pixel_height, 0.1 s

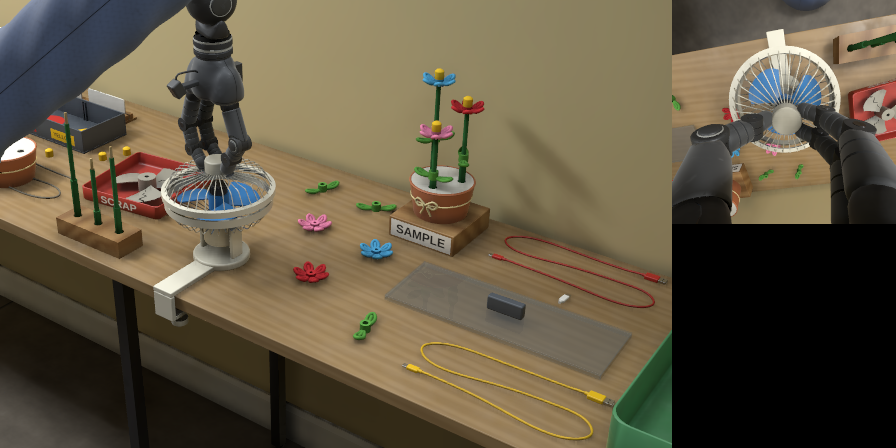R -180 719 1500, 0 100 0, -67 0 74, 27, tips 0 -24 175, 15 26 177, -15 25 177. Base. Camera 903, 1 49 87, 100 -1 0

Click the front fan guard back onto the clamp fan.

R217161180500500500485t500533483i500472489m500473489 B500500500
